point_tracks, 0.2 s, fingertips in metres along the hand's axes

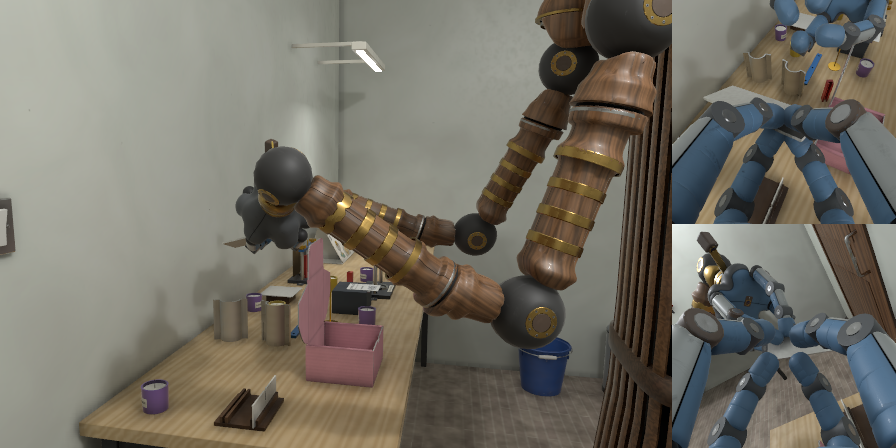R -120 -38 1103, -27 15 -95, -23 95 21, 25, tips 0 -25 178, 20 0 177, 0 20 177, -21 0 177. L -123 15 1000, -17 29 94, 61 -72 33, 5, tips 0 12 178, 12 0 178, -1 -12 178, -13 0 178. Base. Camera 514, 0 -99 -14
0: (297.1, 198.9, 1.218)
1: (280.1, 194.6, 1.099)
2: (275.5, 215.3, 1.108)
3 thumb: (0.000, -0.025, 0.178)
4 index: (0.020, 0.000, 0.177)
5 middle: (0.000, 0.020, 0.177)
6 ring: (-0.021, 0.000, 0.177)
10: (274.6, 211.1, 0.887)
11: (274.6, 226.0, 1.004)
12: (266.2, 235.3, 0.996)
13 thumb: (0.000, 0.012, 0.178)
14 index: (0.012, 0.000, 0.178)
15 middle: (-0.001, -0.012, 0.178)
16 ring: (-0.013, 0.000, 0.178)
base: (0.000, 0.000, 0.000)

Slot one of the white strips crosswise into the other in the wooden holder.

0: (297.0, 199.0, 1.218)
1: (279.5, 196.8, 1.100)
2: (275.9, 213.1, 1.107)
3 thumb: (0.000, -0.019, 0.175)
4 index: (0.012, 0.000, 0.173)
5 middle: (0.000, 0.012, 0.173)
6 ring: (-0.013, 0.000, 0.173)
10: (282.6, 198.3, 0.889)
11: (277.9, 210.5, 1.007)
12: (272.9, 219.4, 1.001)
13 thumb: (0.000, 0.002, 0.173)
14 index: (-0.002, 0.000, 0.170)
15 middle: (0.001, 0.000, 0.171)
16 ring: (0.001, 0.002, 0.170)
